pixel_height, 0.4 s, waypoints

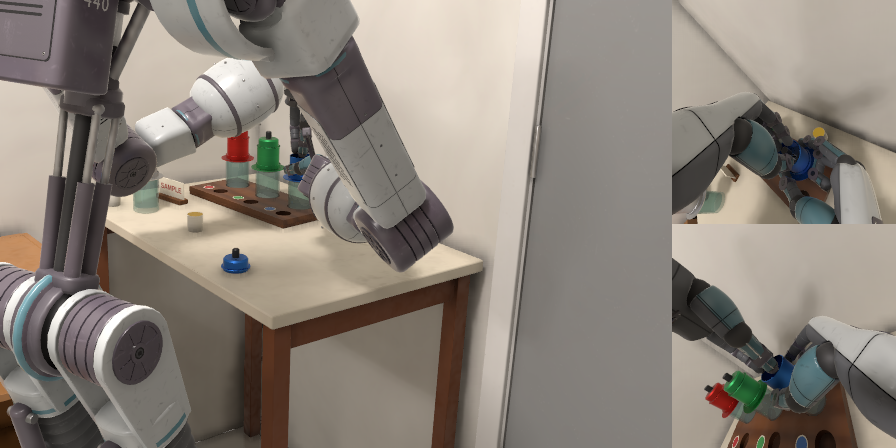R -55 468 1899, -61 25 75, 78 0 63, 30, tips 22 22 153, 23 90 155, 9 56 79. L -59 420 1900, 0 100 0, 15 0 -99, 14, tips 21 -41 153, 34 -75 154, 9 -76 155. Base. Camera 581, 1 30 95, 100 -4 0

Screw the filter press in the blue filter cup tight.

R303168110500500500485t499515497i501485497m500499501 L301147158500500500498t500499500i500502500m500503500 B500500500
